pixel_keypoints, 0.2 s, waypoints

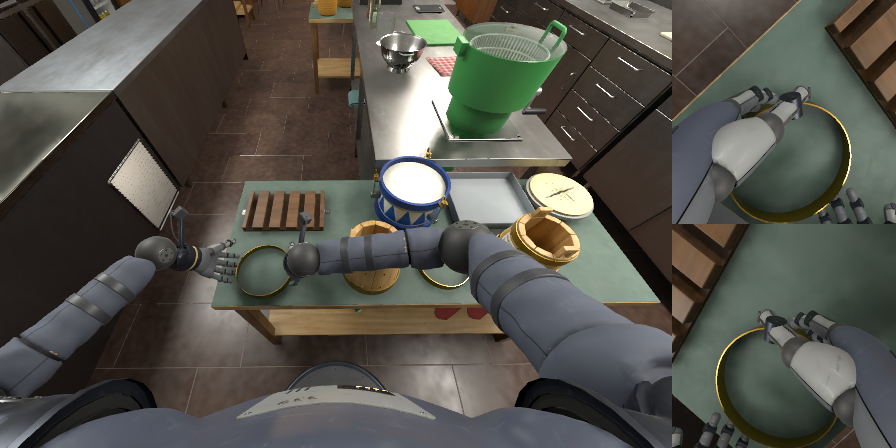R -180 104 712, -86 8 50, 50 26 82, 33, tips 69 88 86, 32 130 109, 6 141 115, -21 132 109, -46 110 96. L -261 100 713, 88 14 46, 48 -23 -85, 33, tips 69 -88 87, 32 -130 109, 6 -142 113, -21 -134 108, -46 -111 96. Base. Head 0 55. Camera 1529, 0 -58 -82

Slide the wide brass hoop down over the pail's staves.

R468551494429550498440553488t500500500i500500500m499501498r500499501l500500500 L362543497410548499408551490t499500500i499500500m500502502r501504502 B500500499 E497500
